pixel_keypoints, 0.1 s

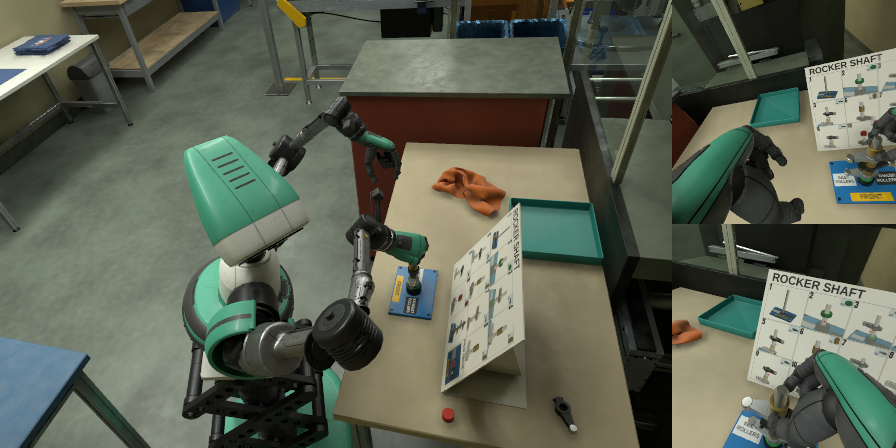R 206 70 1238, 22 31 93, 96 9 -26, 13, tips 16 27 124, 15 65 126, 6 45 63, -10 43 56, -22 42 51. L 137 -132 1303, 15 92 36, -99 17 0, 28, tips 16 -17 124, 15 -76 125, 7 -44 74, -10 -40 66, -21 -39 60. Base. Camera 1922, -12 -74 -66

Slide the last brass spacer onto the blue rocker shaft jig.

R573519500568537501583539499t501498500i500501500m500500500r500499500l501499501 L543365500t500500500i500500500m500500499r500500499l500500500 B500500500
